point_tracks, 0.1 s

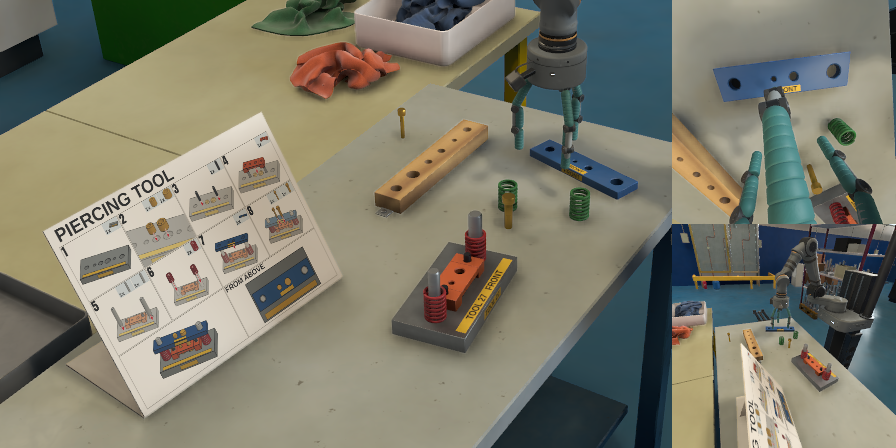R 387 -136 1979, 7 84 55, 95 11 -29, 103. Base. Camera 1081, -8 -83 -55
0: (554.4, 86.1, 1.913)
1: (517.0, 143.6, 1.997)
2: (586.6, 150.0, 1.961)
base: (0.000, 0.000, 0.000)

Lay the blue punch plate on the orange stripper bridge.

0: (576.8, 88.2, 1.932)
1: (539.9, 143.6, 2.020)
2: (608.3, 152.4, 1.976)
